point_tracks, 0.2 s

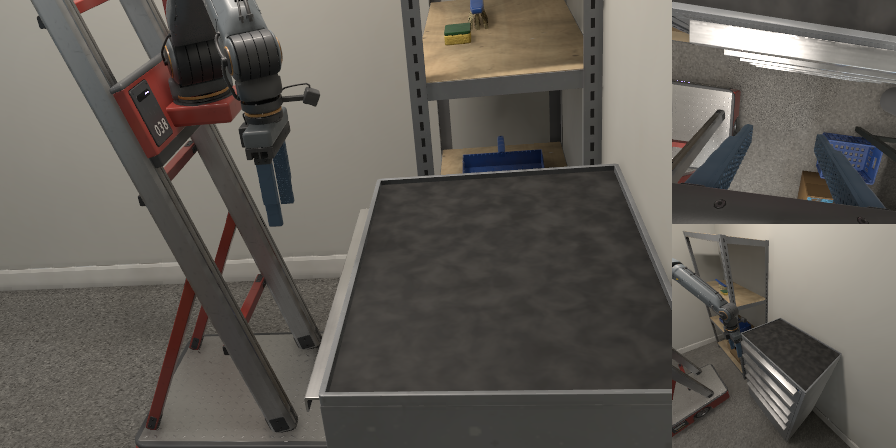R -97 -29 1379, 14 89 43, -16 45 -88, 80. Camera 1570, -14 -89 -43
0: (268.5, 143.3, 1.327)
1: (286.3, 194.8, 1.423)
2: (273.7, 219.5, 1.335)

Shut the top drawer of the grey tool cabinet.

done
